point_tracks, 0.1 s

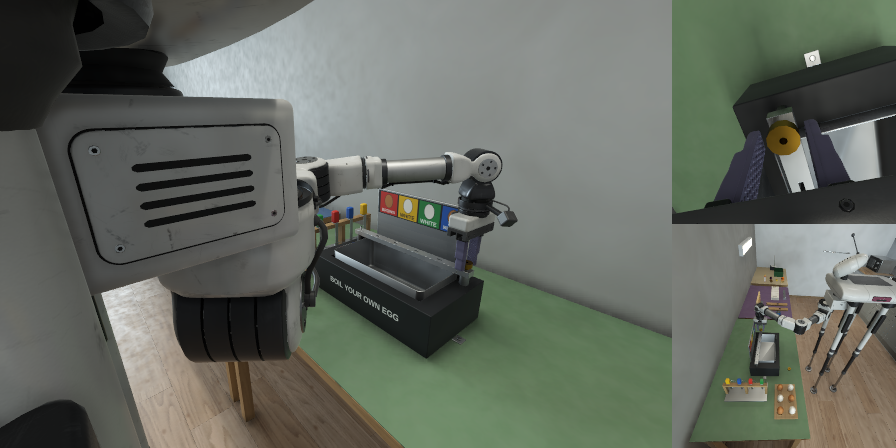R 302 89 725, 1 94 34, -80 21 -56, 37. Base. Camera 1275, -1 -94 -33
0: (472.4, 211.9, 0.685)
1: (471.9, 257.9, 0.741)
2: (457.9, 264.7, 0.709)
base: (0.000, 0.000, 0.000)

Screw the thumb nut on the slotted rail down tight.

0: (472.4, 212.0, 0.685)
1: (470.5, 259.0, 0.736)
2: (459.5, 263.7, 0.714)
